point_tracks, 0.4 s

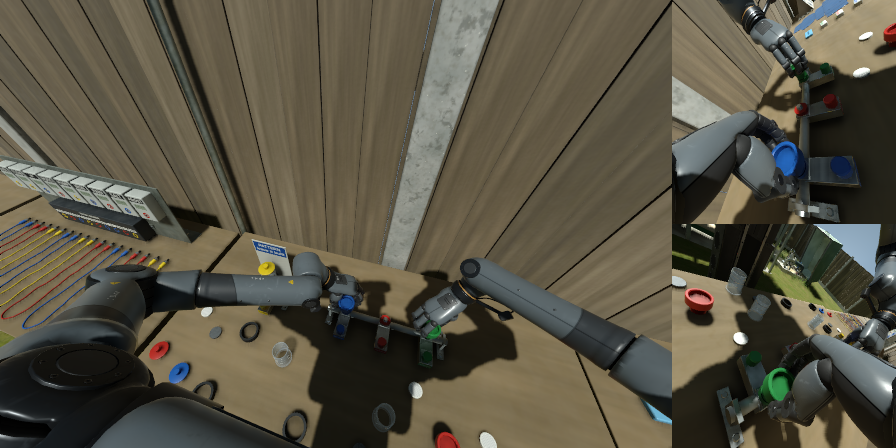R 283 303 659, 0 73 69, -95 21 -23, 45, tips 16 17 124, 26 78 125, 6 78 125, -15 73 121. L 31 253 718, 0 73 68, -97 15 -16, 45, tips 15 -18 123, 27 -80 125, 6 -79 125, -15 -72 121. Base. Camera 775, 0 -73 -69
0: (445.2, 306.8, 0.576)
1: (440.7, 322.5, 0.666)
2: (421.8, 329.5, 0.651)
3: (0.016, 0.017, 0.124)
4: (0.026, 0.078, 0.125)
5: (0.006, 0.078, 0.125)
6: (-0.015, 0.073, 0.121)
10: (345.9, 281.1, 0.636)
11: (334.8, 304.0, 0.713)
12: (354.3, 299.8, 0.724)
13: (0.015, -0.018, 0.123)
14: (0.027, -0.080, 0.125)
15: (0.006, -0.079, 0.125)
16: (-0.015, -0.072, 0.121)
base: (0.000, 0.000, 0.000)

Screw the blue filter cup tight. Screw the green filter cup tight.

0: (445.6, 308.1, 0.574)
1: (440.9, 329.9, 0.650)
2: (422.8, 324.3, 0.662)
3: (0.018, 0.033, 0.121)
4: (0.025, 0.069, 0.124)
5: (0.006, 0.072, 0.123)
10: (346.1, 280.8, 0.633)
11: (337.8, 298.8, 0.722)
12: (352.4, 304.4, 0.708)
13: (0.019, -0.031, 0.121)
14: (0.026, -0.068, 0.123)
15: (0.006, -0.074, 0.123)
